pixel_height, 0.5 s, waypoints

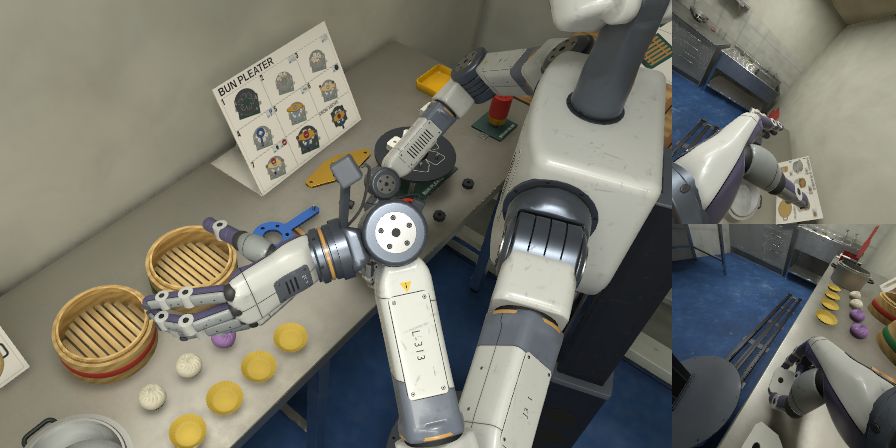R 153 1202 931, 28 94 -19, -57 0 -82, 23, tips 15 20 124, 15 72 125, 6 44 69, -10 41 61, -21 40 56. L -137 553 440, -90 22 37, 37 -4 93, 96, tips 15 12 123, 21 -106 124, 4 -106 125, -13 -107 122, -28 -104 102. Base. Camera 1220, 3 74 67, 100 -4 0

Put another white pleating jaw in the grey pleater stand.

R381270041500498500485t503529492i504473491m500500495r500501496l500501496 B500500500
